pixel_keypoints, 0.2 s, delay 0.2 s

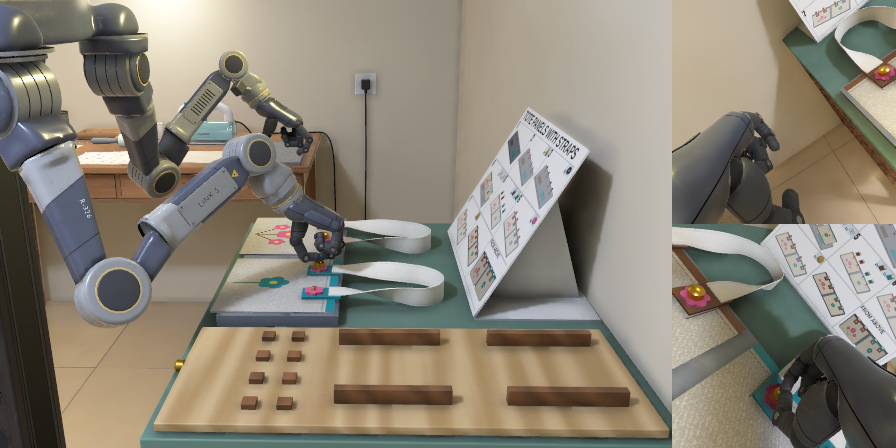R -27 70 1221, 3 95 31, 95 -12 28, 0, tips 17 40 104, 20 50 106, 7 44 65, -10 41 58, -21 40 53. L -115 -155 1629, 2 95 30, -100 0 6, 30, tips 16 -16 107, 16 -78 108, 6 -44 74, -10 -40 66, -21 -39 60. Base. Camera 473, -1 -95 -30

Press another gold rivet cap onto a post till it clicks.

R482451498476552497490550498t500497501i499506500m500498503r500502503l500500502 L449321500438399500462399500t500501500i500500500m500500499r500500500l500500500 B500500500
